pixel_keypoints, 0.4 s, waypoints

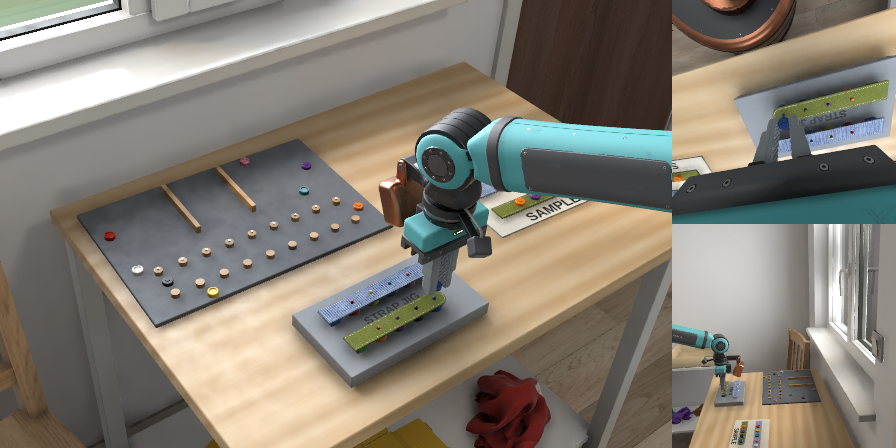R 141 79 1241, -4 76 64, -82 34 -46, 15. Base. Camera 923, 4 -77 -64

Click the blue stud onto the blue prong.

R611488503605582499594590505 B500500500
